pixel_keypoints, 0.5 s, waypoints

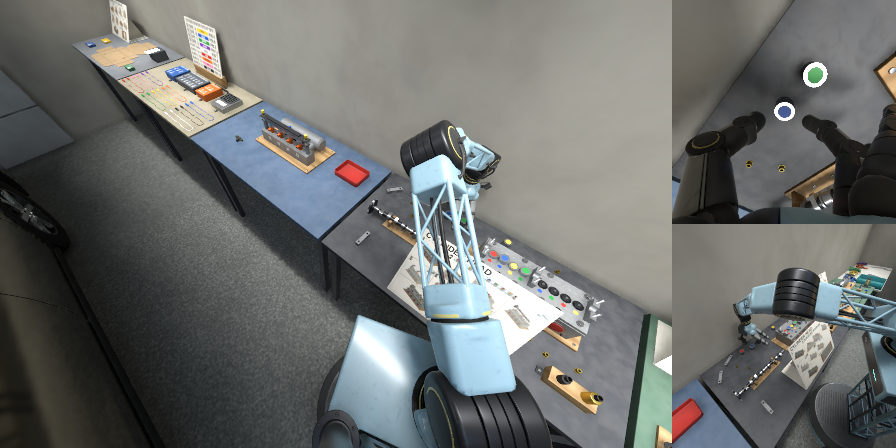R 541 -77 1112, 0 57 82, -3 82 -57, 50, tips 0 -37 176, 30 125 157, 0 36 178, -30 123 159. Base. Camera 938, 0 -57 -82

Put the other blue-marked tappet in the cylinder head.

R621458536608474532612492534t500501500i500501500m500500500r500503498 B500500500
